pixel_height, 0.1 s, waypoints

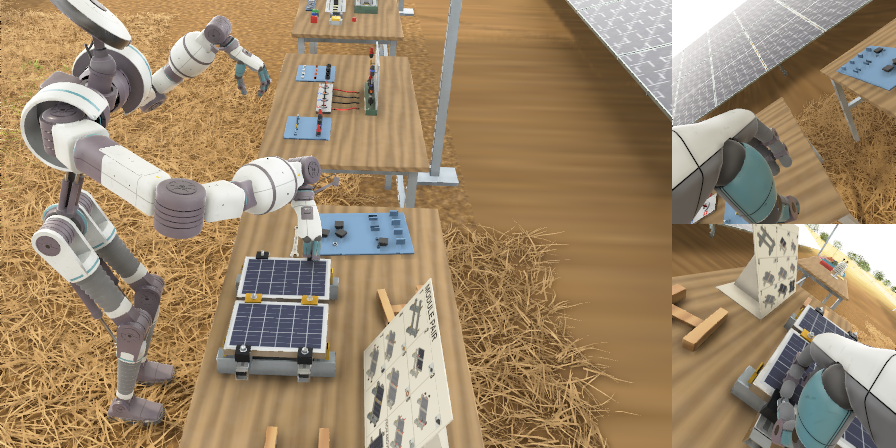R -45 1119 1470, 1 100 2, 7 2 -100, 0, tips 24 43 133, 29 71 136, 9 56 78. L -298 942 2272, 0 100 1, -100 0 3, 40, tips 21 -28 153, 33 -89 155, 9 -88 155. Base. Camera 1232, 1 56 83, 100 -2 0

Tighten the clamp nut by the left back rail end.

R312255113498547500501t502511495i500488493m500500500 L252090290500500500499t500500500i501499500 B500500500
